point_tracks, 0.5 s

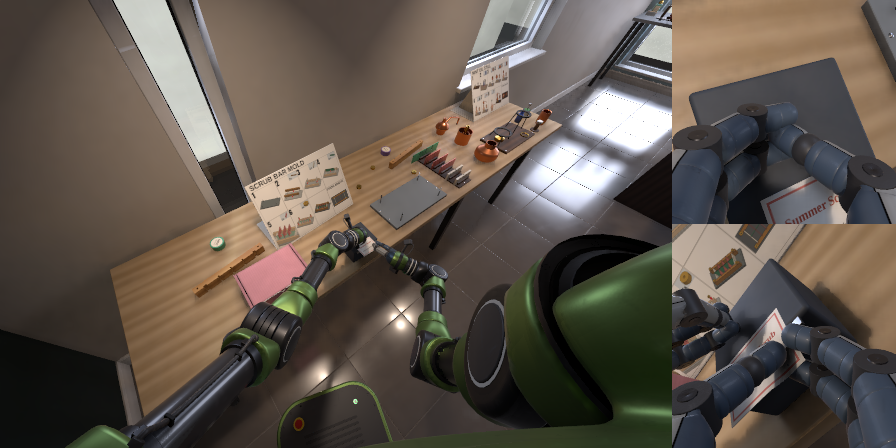R 158 86 992, -54 -36 76, 73 25 64, 0, tips 0 -7 146, 12 7 147, -12 6 147. L 72 41 1010, 6 -3 100, 96 -27 -7, 0, tips 0 -1 141, 12 0 144, -12 2 144. Base. Camera 916, 0 -62 -79
0: (398.2, 259.9, 0.901)
1: (374.1, 244.7, 0.985)
2: (377.4, 245.7, 0.998)
3: (0.000, -0.007, 0.146)
4: (0.012, 0.007, 0.147)
5: (-0.012, 0.006, 0.147)
10: (353.6, 235.9, 0.891)
11: (355.7, 232.7, 1.010)
12: (350.8, 234.1, 1.011)
13: (0.000, -0.001, 0.141)
14: (0.012, 0.000, 0.144)
15: (-0.012, 0.002, 0.144)
base: (0.000, 0.000, 0.000)

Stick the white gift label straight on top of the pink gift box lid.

0: (396.0, 260.8, 0.895)
1: (373.4, 244.7, 0.983)
2: (377.2, 245.0, 0.994)
3: (0.000, 0.002, 0.140)
4: (0.012, -0.001, 0.143)
5: (-0.012, -0.002, 0.143)
10: (353.7, 236.7, 0.893)
11: (355.7, 233.5, 1.012)
12: (350.8, 234.9, 1.013)
13: (0.000, -0.014, 0.134)
14: (0.012, 0.010, 0.139)
15: (-0.012, 0.012, 0.139)
